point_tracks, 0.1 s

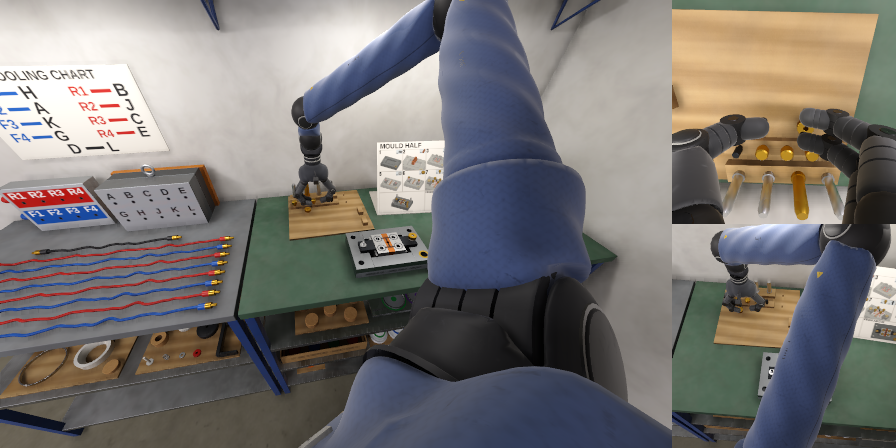R -83 -89 927, 1 77 64, -99 10 -10, 31, tips 0 -28 159, 15 26 160, -15 26 160. Base. Head -44 40. Camera 609, 0 -76 -65
0: (312.8, 175.3, 0.850)
1: (321.2, 200.9, 0.929)
2: (308.8, 202.0, 0.924)
3: (0.000, -0.028, 0.159)
4: (0.015, 0.026, 0.160)
5: (-0.015, 0.026, 0.160)
base: (0.000, 0.000, 0.000)
head: (-0.761, 0.699)

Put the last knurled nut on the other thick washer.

0: (305.0, 177.3, 0.879)
1: (313.2, 201.3, 0.963)
2: (301.3, 203.5, 0.950)
5: (-0.015, 0.026, 0.159)
head: (-0.760, 0.699)
